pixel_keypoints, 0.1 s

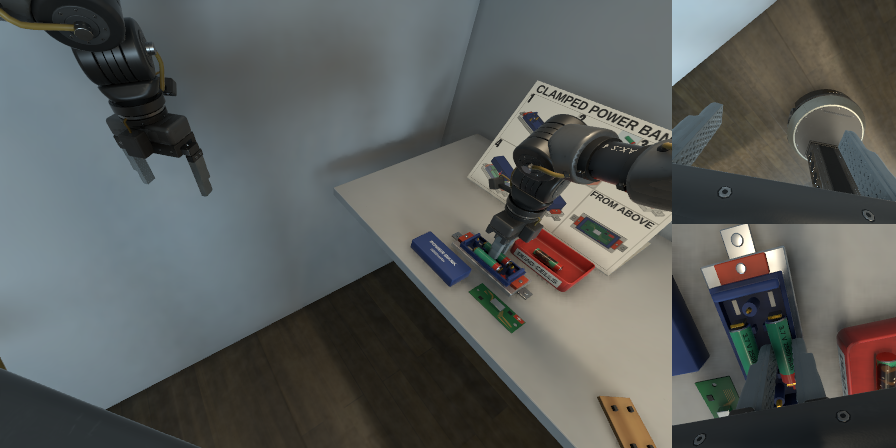R 371 60 706, 0 70 72, 86 -37 36, 17. L -283 -75 545, 0 70 72, 96 20 -20, 110. Camera 584, 0 -70 -72

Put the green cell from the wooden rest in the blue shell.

R684480497658540502664535493 L310339500
